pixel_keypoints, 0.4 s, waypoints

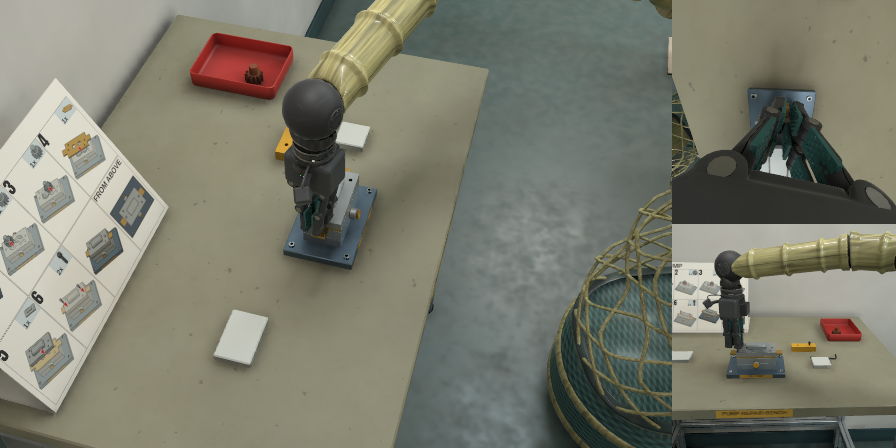R -31 -12 1374, 1 65 76, -86 -38 33, 8. Camera 1132, 0 -65 -76

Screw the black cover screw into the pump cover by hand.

R474405505477488504473476506
